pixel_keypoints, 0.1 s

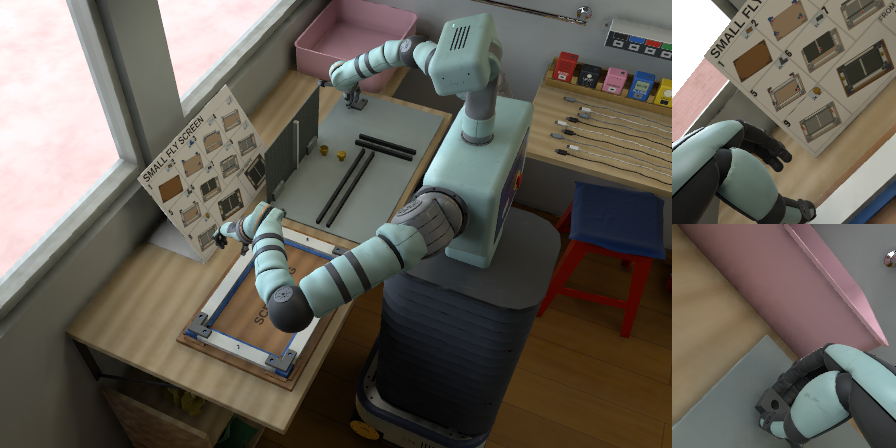R 51 -409 2181, 0 66 75, 42 -68 60, 17, tips 13 23 104, 18 53 105, 3 53 106. L -257 59 1626, -9 63 77, 90 39 -20, 42, tips 12 -12 105, 18 -66 105, 3 -66 105. Base. Camera 1384, 0 -66 -75

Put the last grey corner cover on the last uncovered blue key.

R515266491513313494515307490t502517495i499490497m501493498 L396488500407539501388526500t500500500i500500500m500500500 B500500500
